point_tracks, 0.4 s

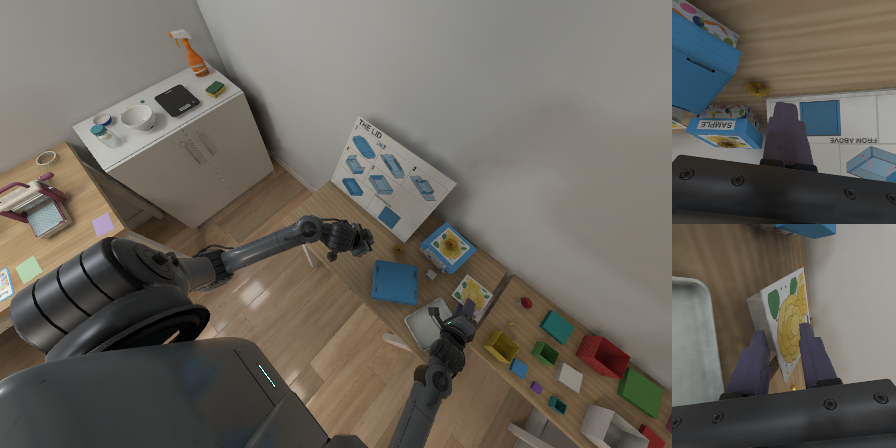R 436 276 753, 64 -42 65, 30 -64 -71, 32. L 115 63 774, 51 13 85, -36 -86 36, 0. Base. Camera 856, 0 -40 -92
0: (454.3, 331.2, 0.675)
1: (459.4, 308.0, 0.771)
2: (470.4, 302.1, 0.734)
10: (352.8, 238.5, 0.672)
11: (367.0, 238.5, 0.778)
12: (369.4, 243.7, 0.771)
base: (0.000, 0.000, 0.000)

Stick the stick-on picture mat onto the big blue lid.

0: (457.0, 329.6, 0.667)
1: (465.0, 304.7, 0.753)
2: (469.6, 302.2, 0.737)
10: (352.7, 238.5, 0.672)
11: (366.9, 238.6, 0.778)
12: (369.3, 243.8, 0.771)
